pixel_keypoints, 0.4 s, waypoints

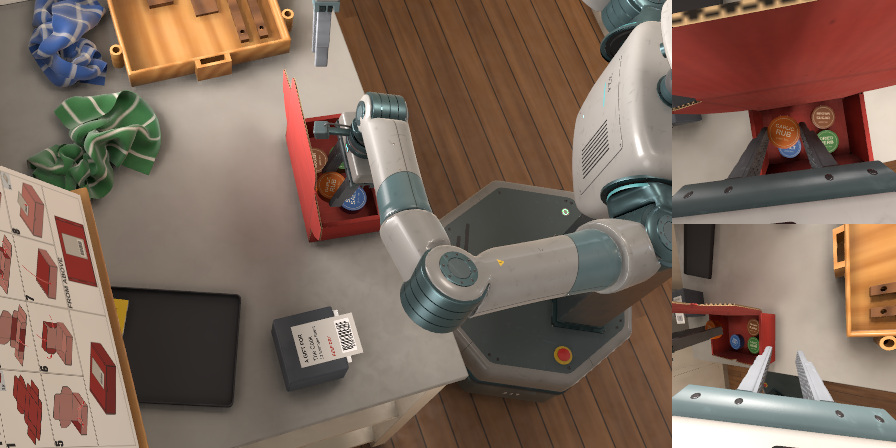R -32 -334 1744, -7 77 63, -11 -64 76, 44. L -5 -72 1674, -31 40 86, -20 -91 35, 55. Base. Camera 1616, 11 -38 -92

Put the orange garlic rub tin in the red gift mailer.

R486159500485256500481232500 L511413526487434523494476526 B500500500
